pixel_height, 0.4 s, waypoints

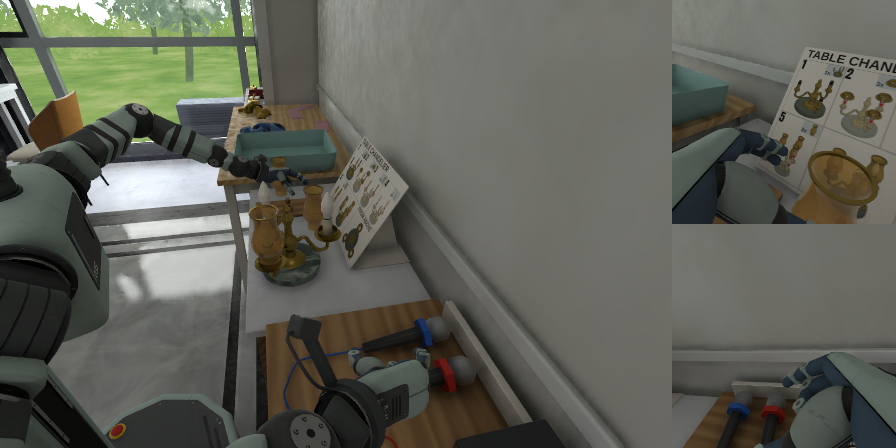R 69 360 250, -1 57 82, 100 -1 1, 47, tips 12 -1 104, 12 79 105, 5 37 62, -9 34 55. L -121 500 982, 77 54 -33, -40 0 -92, 75, tips 12 5 104, 20 -83 105, 6 -83 105, -8 -34 55. Base. Camera 648, 1 55 83, 100 -1 0

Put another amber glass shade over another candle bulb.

R387353287500500500499t500499500i500500500m500500500 L312198112500500500500t500500501m500500499r500500500 B500500500
